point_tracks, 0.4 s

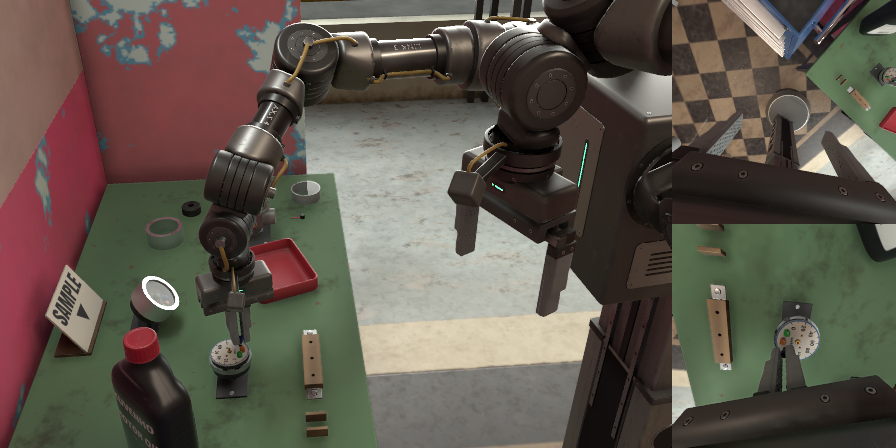R -155 179 1175, 1 84 54, -92 22 -33, 7. L 173 48 744, 1 84 54, -53 -46 72, 110. Base. Camera 862, -1 -84 -54
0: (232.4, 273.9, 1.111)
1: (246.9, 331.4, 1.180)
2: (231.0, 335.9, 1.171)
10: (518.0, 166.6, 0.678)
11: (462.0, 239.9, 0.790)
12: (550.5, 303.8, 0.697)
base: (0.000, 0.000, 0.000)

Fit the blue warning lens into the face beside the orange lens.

0: (232.7, 278.9, 1.117)
1: (246.4, 336.1, 1.186)
2: (231.9, 340.2, 1.178)
10: (517.7, 166.6, 0.678)
11: (461.7, 239.8, 0.790)
12: (550.2, 303.8, 0.697)
